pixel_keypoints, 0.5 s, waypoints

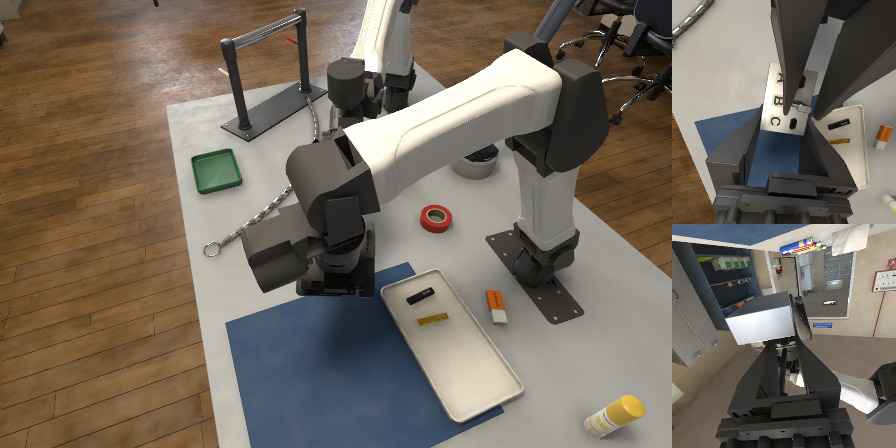R 13 -13 566, -2 79 -62, 100 3 0, 25. L 2 25 577, 0 33 94, 100 3 -1, 50. Camera 568, -1 -67 -74

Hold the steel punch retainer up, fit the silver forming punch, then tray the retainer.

R508407498498489497518490497 L501482500520524500481522500
